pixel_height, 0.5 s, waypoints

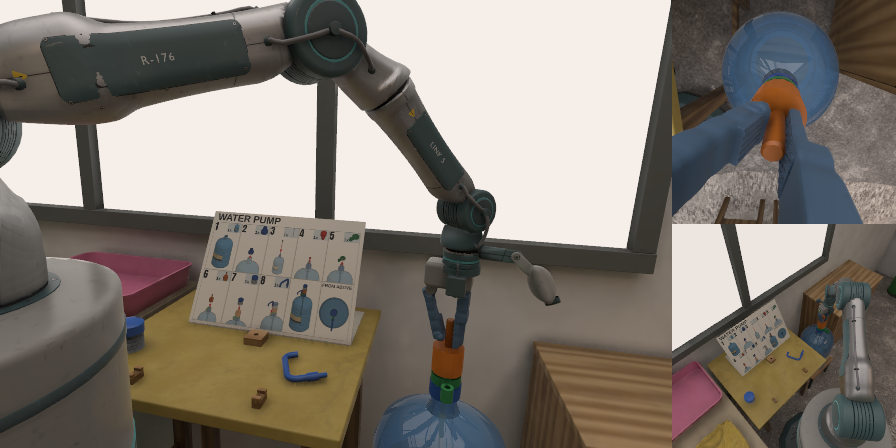R 230 358 687, 0 100 0, 91 0 -42, 14. Base. Camera 465, 1 21 98, 100 -3 0

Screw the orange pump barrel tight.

R452339104501552500494 B500500500
